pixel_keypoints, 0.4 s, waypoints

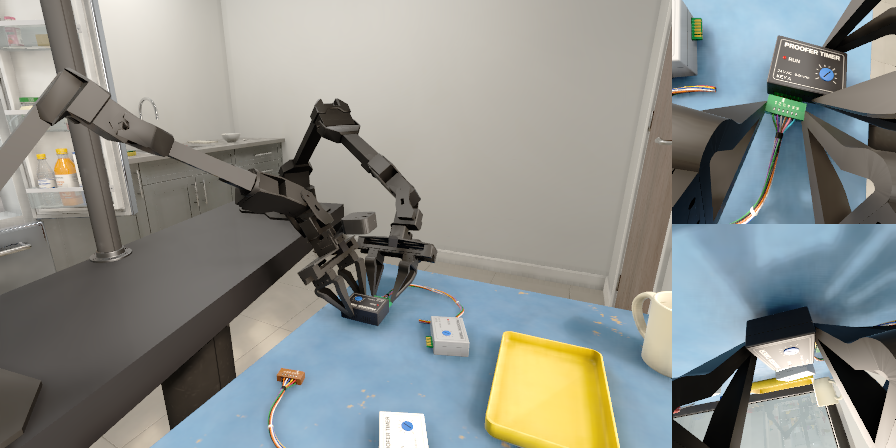R 36 138 669, 51 86 1, 47 -29 83, 49. L 88 129 698, -27 91 -31, -86 -8 50, 34. Camera 356, -3 -96 -29

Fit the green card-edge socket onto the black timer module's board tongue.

R486528497513629500528604494 L556515502535603490560607501
